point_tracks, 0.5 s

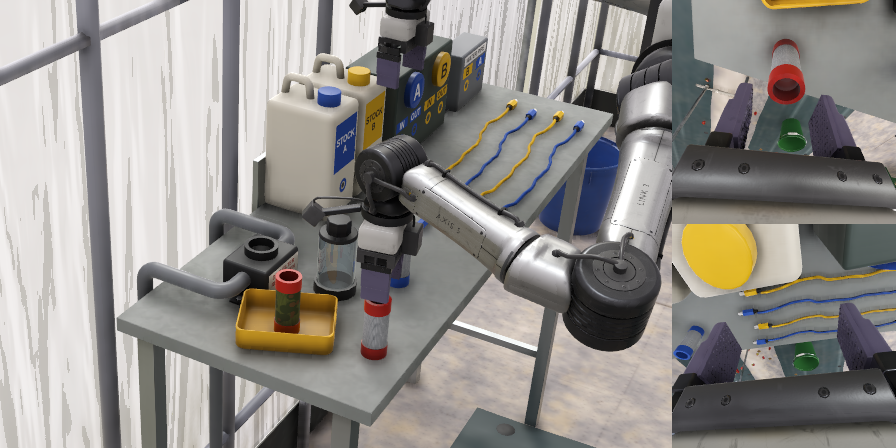R 113 -266 1942, -5 87 49, 47 -41 78, 94. L 63 77 1542, -5 87 49, 30 -46 84, 56. Camera 948, 5 -87 -49
0: (405.9, 2.6, 1.883)
1: (385.7, 79.7, 1.898)
2: (413.5, 59.6, 1.987)
10: (387.3, 202.6, 1.483)
11: (387.6, 265.7, 1.574)
12: (373.1, 293.1, 1.510)

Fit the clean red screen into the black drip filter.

0: (406.0, 2.8, 1.883)
1: (385.8, 80.0, 1.898)
2: (413.6, 59.8, 1.987)
10: (385.1, 215.3, 1.496)
11: (385.8, 277.2, 1.587)
12: (371.3, 304.8, 1.524)
